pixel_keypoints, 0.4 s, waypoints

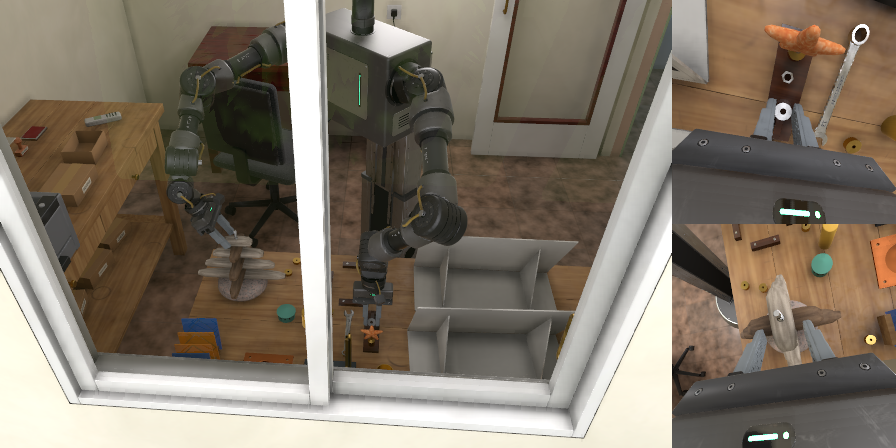R -315 40 1722, 54 67 51, -7 64 -77, 52. L 103 278 1698, -1 88 47, -100 -4 7, 23. Base. Camera 1323, -1 -77 -64

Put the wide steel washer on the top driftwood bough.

R357459493386491491381512494 L529568484520621483532623482 B500500501
